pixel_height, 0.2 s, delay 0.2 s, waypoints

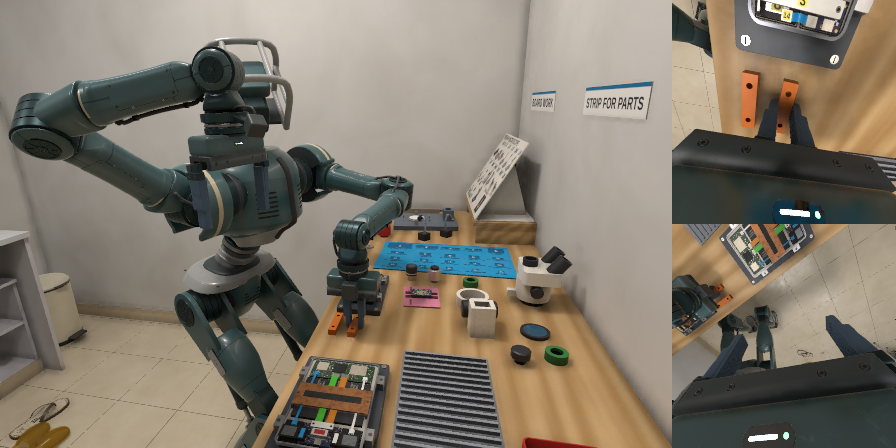R -166 152 600, 0 100 0, -56 0 -83, 110. L 22 468 779, 0 100 1, 96 0 -28, 17. Base. Camera 484, -1 29 96, 100 5 0

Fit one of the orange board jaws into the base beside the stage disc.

L354317026499499500484 B500500500
